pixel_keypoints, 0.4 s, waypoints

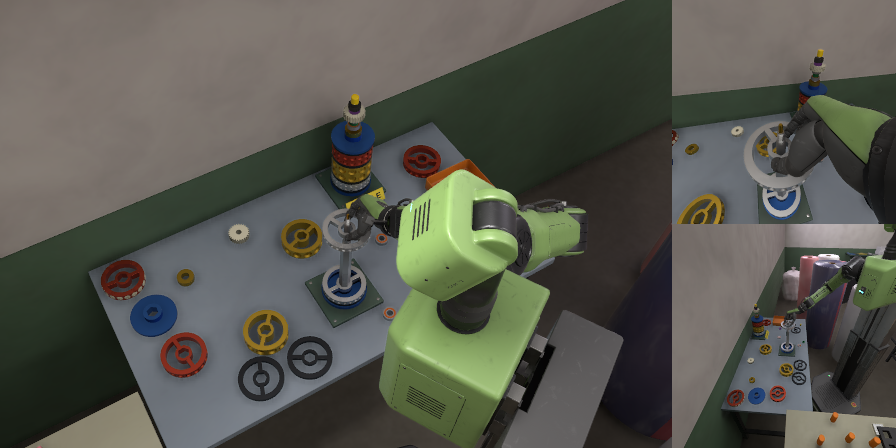R 29 9 1589, -54 50 67, -3 -81 58, 19, tips 15 24 124, 16 71 125, 7 45 62, -10 43 56. Base. Camera 1590, 2 -58 -81

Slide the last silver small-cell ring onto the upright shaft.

R539518583511564579510552573t504519495i502481495m500500500r500500500 B500500500
